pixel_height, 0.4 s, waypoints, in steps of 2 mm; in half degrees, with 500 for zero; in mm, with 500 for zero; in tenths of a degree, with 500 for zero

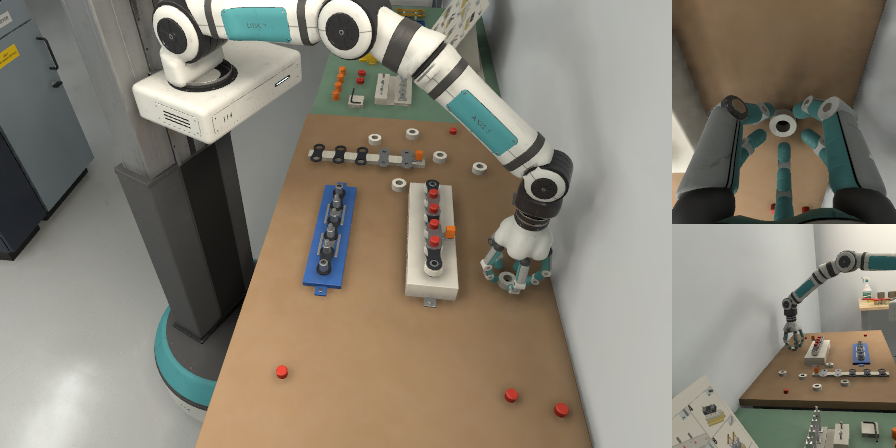R 349 742 631, 0 100 0, 47 0 -88, 47, tips 0 -31 147, 30 -10 146, 19 25 147, -18 26 146, -30 -10 147. Base. Camera 1620, 0 69 72, 100 0 0

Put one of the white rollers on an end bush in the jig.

R508277433500500500501t500500500i500500500m500500500r500499500l500500500 B500500500
